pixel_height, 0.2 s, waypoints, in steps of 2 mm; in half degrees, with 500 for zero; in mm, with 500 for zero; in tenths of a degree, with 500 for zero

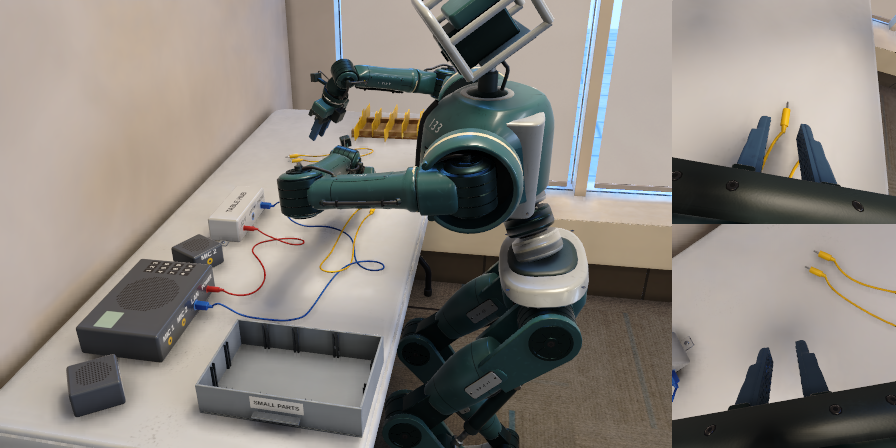R -78 635 1774, -39 87 30, 58 -2 82, 26. L 26 721 1566, 14 69 70, 98 0 -20, 30. Base. Camera 1525, -2 46 89, 100 4 0

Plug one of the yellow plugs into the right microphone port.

R316133445 L356191400500501500500
